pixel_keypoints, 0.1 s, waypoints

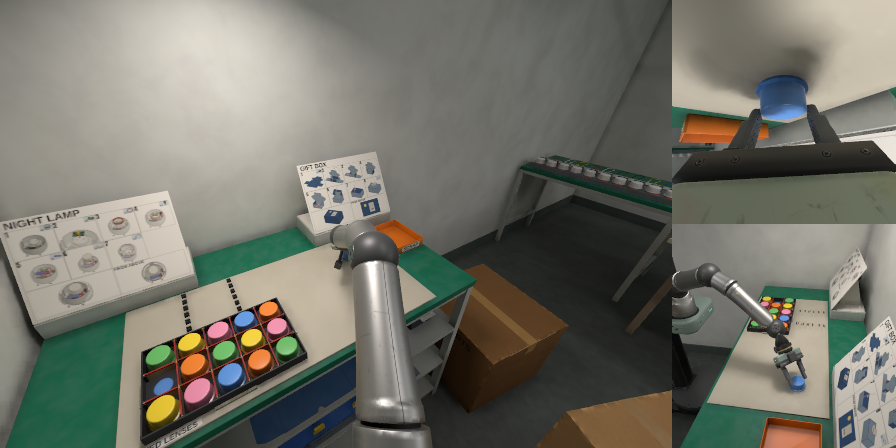R 58 103 1110, 18 28 94, -96 -14 22, 58. Base. Camera 709, 0 -86 -52

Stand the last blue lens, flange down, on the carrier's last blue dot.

R509527500525539497502533503 B500500500
